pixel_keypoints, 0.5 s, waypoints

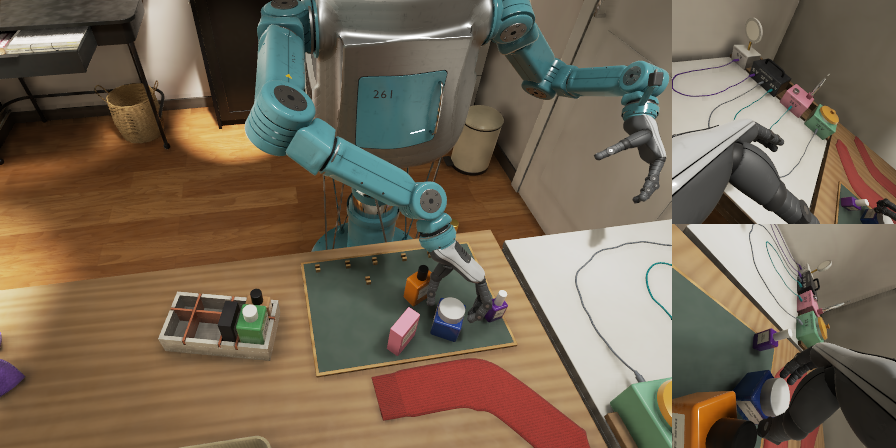R 222 157 841, -15 90 42, 93 27 -24, 63, tips 15 8 124, 21 85 125, 4 85 125. L 584 -99 901, -73 68 -7, -68 -73 7, 96, tips 15 12 123, 21 -106 124, 4 -106 125. Base. Camera 802, 0 -68 -74

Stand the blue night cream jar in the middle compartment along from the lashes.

R632541501598614498630629504t502513500i501492500m500492500 L821369500 B500500500
